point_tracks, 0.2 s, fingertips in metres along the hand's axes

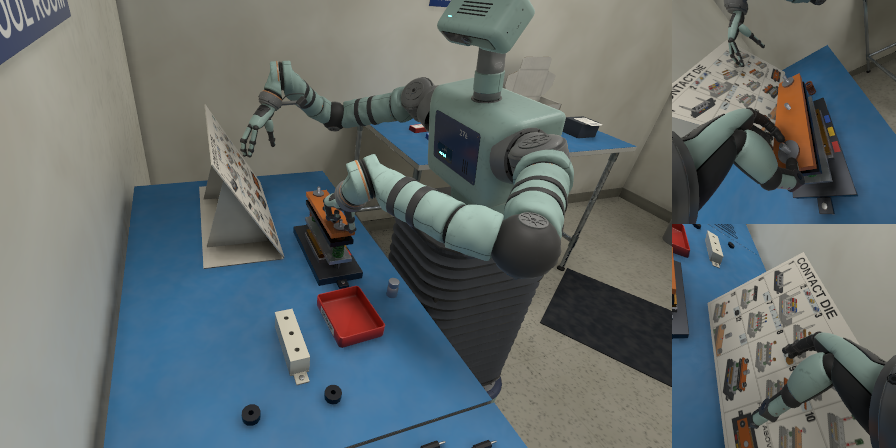R -208 -208 1109, -8 84 53, -58 39 -71, 81, tips 12 -11 103, 20 87 105, 6 90 105. L 9 6 905, 7 76 64, 71 42 -57, 17, tips 14 -18 91, 15 -58 92, 5 -38 53. Base. Camera 619, 7 -84 -53
0: (258.5, 103.5, 1.045)
1: (272.1, 142.7, 1.144)
2: (245.9, 152.1, 1.073)
3 thumb: (0.012, -0.011, 0.103)
4 index: (0.020, 0.087, 0.105)
5 middle: (0.006, 0.090, 0.105)
10: (335.2, 181.4, 0.827)
11: (344.8, 229.3, 0.894)
12: (333.0, 222.3, 0.915)
13 thumb: (0.014, -0.018, 0.091)
14 index: (0.015, -0.058, 0.092)
15 middle: (0.005, -0.038, 0.053)
base: (0.000, 0.000, 0.000)

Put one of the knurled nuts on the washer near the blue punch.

4 index: (0.020, 0.089, 0.104)
10: (335.2, 181.3, 0.827)
11: (346.1, 230.0, 0.892)
12: (331.8, 221.6, 0.917)
13 thumb: (0.013, -0.014, 0.091)
14 index: (0.014, -0.064, 0.092)
15 middle: (0.005, -0.038, 0.058)
